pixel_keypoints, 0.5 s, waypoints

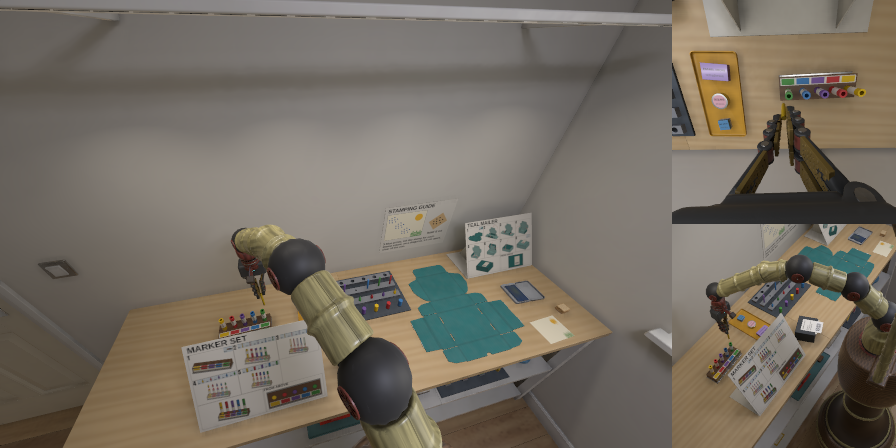R -307 273 985, 0 79 61, -97 16 -21, 7. Base. Camera 1015, 0 -80 -60

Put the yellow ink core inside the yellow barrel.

R367588444379617447375619449
